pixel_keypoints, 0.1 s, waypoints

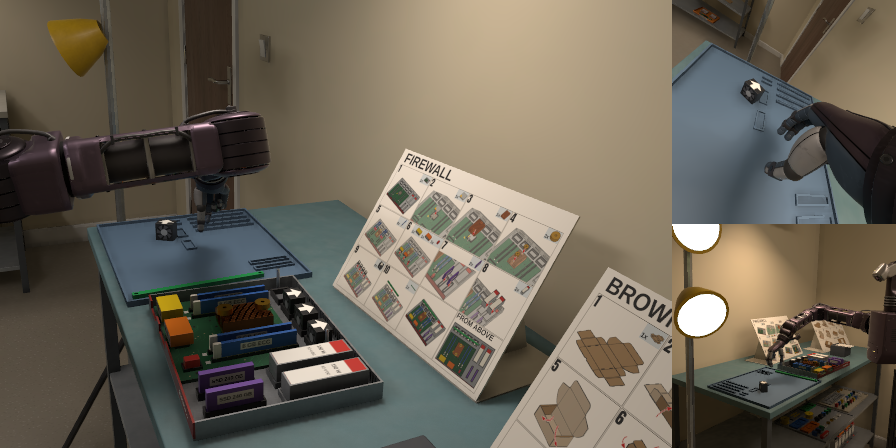R -272 -5 1328, -14 93 33, -8 -34 94, 41, tips 13 13 105, 20 66 106, 5 66 106, -8 34 55, -18 32 50. Base. Camera 554, 4 -94 -34

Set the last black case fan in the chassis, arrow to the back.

R353402529349491532354478527t500500500m500500500r500500500l500500499
